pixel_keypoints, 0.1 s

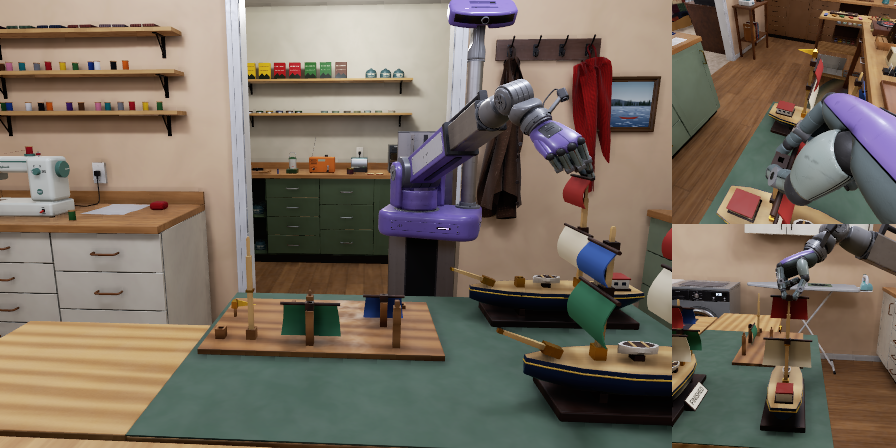R 514 -102 943, 56 81 15, -5 22 -97, 0, tips 16 36 122, 16 61 122, 7 32 70, -8 28 65, -17 31 56. Base. Camera 406, 0 -98 -20

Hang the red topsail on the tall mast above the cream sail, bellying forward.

R719355501745427501750429501t501515494i502486496m500500500r500500498l501500501
